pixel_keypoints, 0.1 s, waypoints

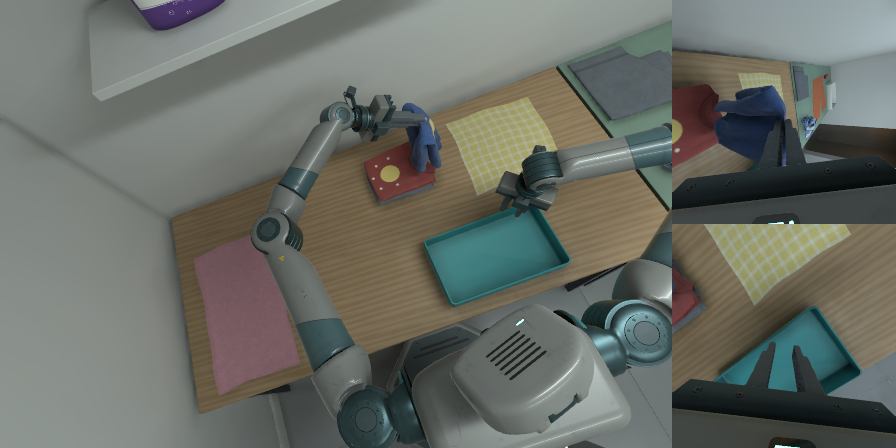R 499 -42 1076, 17 29 94, 88 39 -28, 32. L 234 -295 1071, 90 -10 42, 32 -49 -81, 6. Base. Camera 1207, -20 -36 -91

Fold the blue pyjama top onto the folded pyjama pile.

R685454500 L545343500584338498578350504 B500500500
